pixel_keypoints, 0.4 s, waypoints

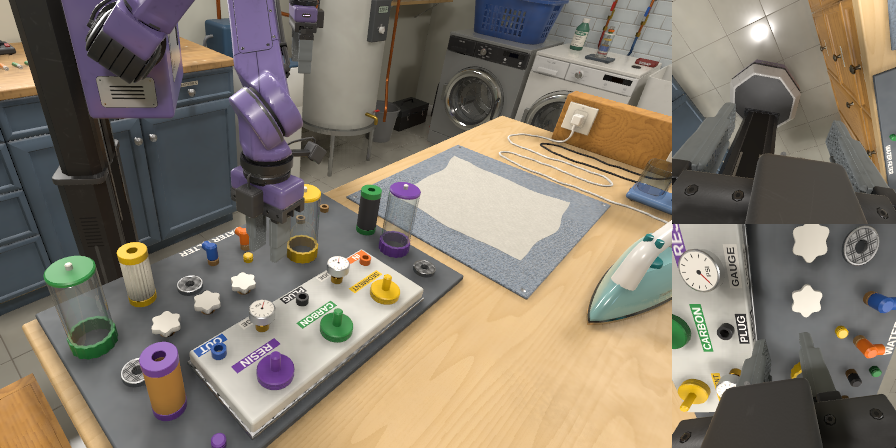R -103 33 650, -8 82 56, -82 -37 43, 31. L -83 -383 1013, -9 82 56, 22 57 -79, 94. Base. Camera 509, 8 -82 -56

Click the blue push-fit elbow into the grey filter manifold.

R391409538411509561378513508 L466173500
